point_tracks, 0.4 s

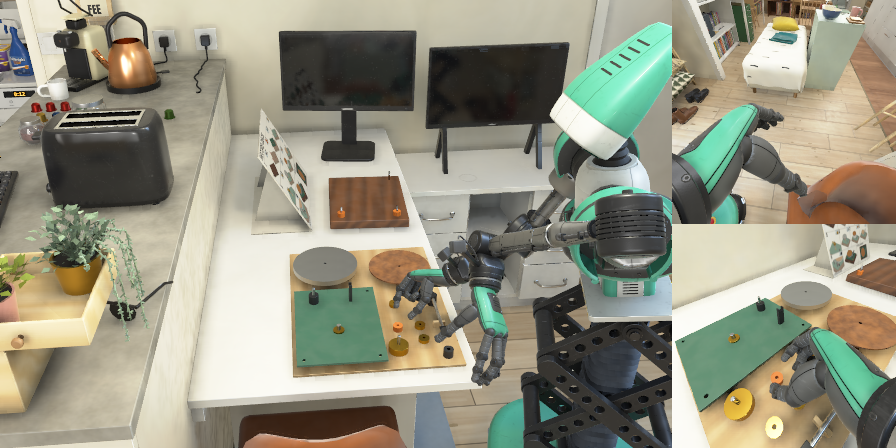R 167 206 1590, -50 86 8, -56 -39 73, 23, tips 15 20 124, 16 73 125, 6 44 74, -10 40 66, -22 39 60. L 229 247 1217, -55 82 18, -47 -49 73, 96, tips 15 12 123, 21 -106 124, 4 -106 125, -13 -107 122, -28 -104 102. Base. Camera 1034, -2 -87 -49
0: (428.8, 265.3, 1.580)
1: (409.4, 311.9, 1.574)
2: (398.0, 303.3, 1.605)
3: (0.015, 0.020, 0.124)
4: (0.016, 0.073, 0.125)
5: (0.006, 0.044, 0.074)
6: (-0.010, 0.040, 0.066)
7: (-0.022, 0.039, 0.060)
10: (496.0, 304.6, 1.195)
11: (439.3, 336.5, 1.260)
12: (477.4, 376.0, 1.175)
13: (0.015, 0.012, 0.123)
14: (0.021, -0.106, 0.124)
15: (0.004, -0.106, 0.125)
16: (-0.013, -0.107, 0.122)
17: (-0.028, -0.104, 0.102)
base: (0.000, 0.000, 0.000)

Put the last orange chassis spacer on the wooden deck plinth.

0: (428.5, 266.8, 1.582)
1: (409.1, 313.4, 1.576)
2: (397.8, 304.8, 1.607)
5: (0.006, 0.044, 0.075)
6: (-0.010, 0.040, 0.067)
7: (-0.021, 0.039, 0.060)
10: (496.0, 304.4, 1.195)
11: (439.4, 336.3, 1.260)
12: (477.5, 375.8, 1.175)
